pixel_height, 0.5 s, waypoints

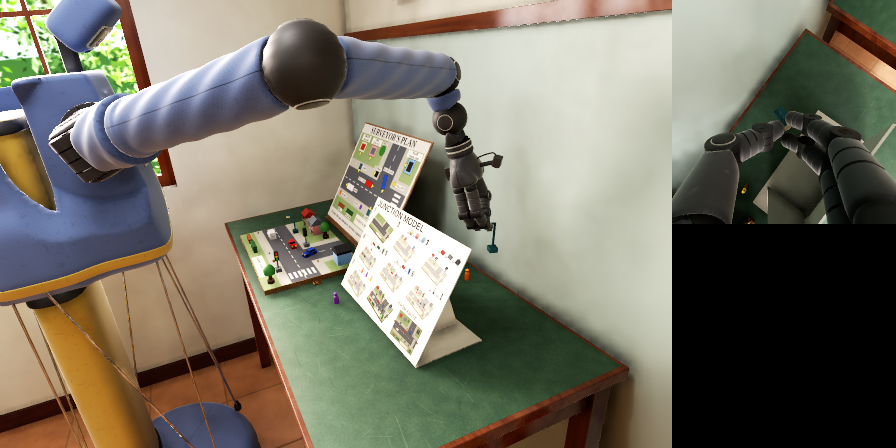R 317 430 934, 29 95 -9, -57 10 -82, 0, tips 0 -11 176, 15 11 178, -15 7 176. Base. Camera 702, -4 39 92, 100 10 0

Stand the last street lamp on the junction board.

R426179361499569501501t500504498i500493497m500500500 B500500500
